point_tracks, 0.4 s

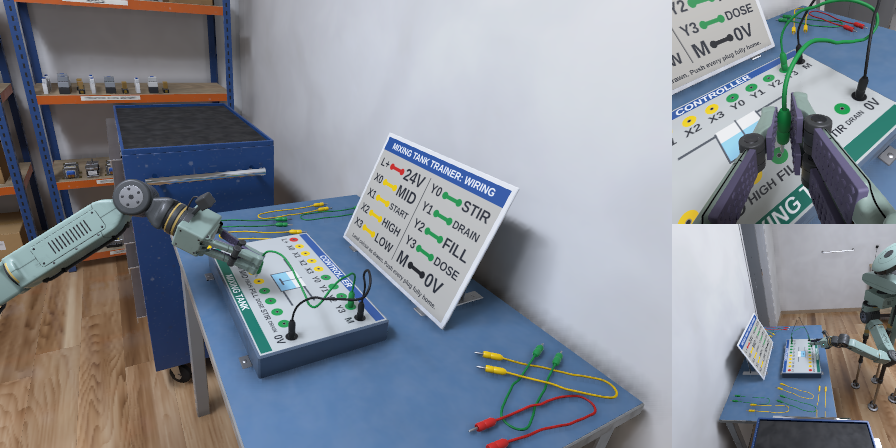R -161 68 832, 88 47 10, -18 52 -83, 11. Base. Camera 560, 6 -90 -43
0: (196.7, 229.0, 0.819)
1: (255.3, 253.2, 0.845)
2: (249.9, 262.5, 0.819)
base: (0.000, 0.000, 0.000)

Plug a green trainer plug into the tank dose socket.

0: (200.8, 258.1, 0.830)
1: (261.4, 271.8, 0.835)
2: (258.3, 277.1, 0.817)
